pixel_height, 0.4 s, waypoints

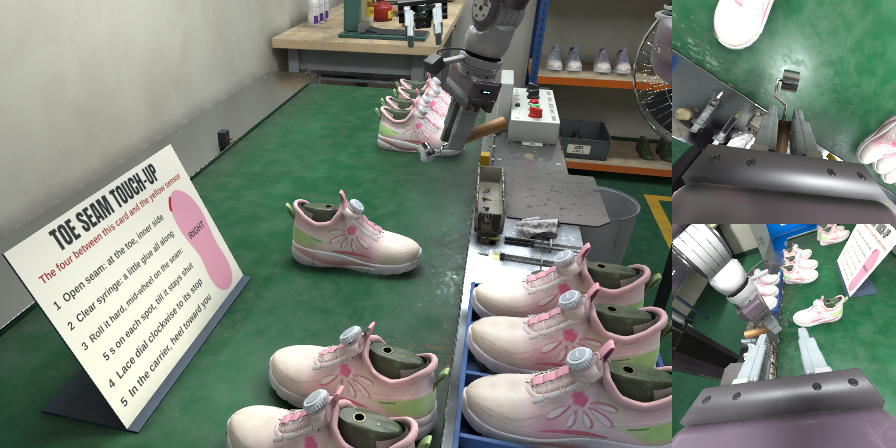R 165 195 1138, -4 50 -87, -99 11 11, 40. L 204 342 983, -21 97 10, -22 -14 97, 21. Base. Camera 512, 0 46 89, 100 0 0

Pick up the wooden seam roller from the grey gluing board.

R427043307 L444141185500426481479 B500500500
